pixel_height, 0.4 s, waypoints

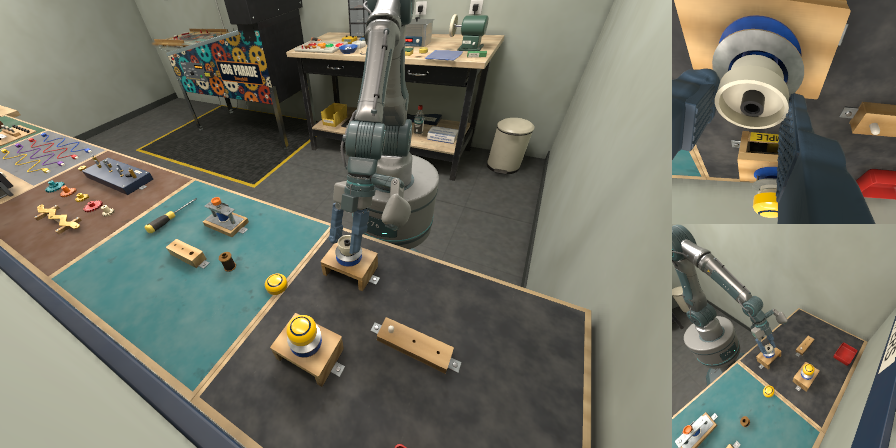R -10 537 499, -17 91 -37, 78 -10 -62, 46. Camera 651, -7 68 73, 100 10 0

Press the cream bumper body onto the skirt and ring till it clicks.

R353252093498500499490
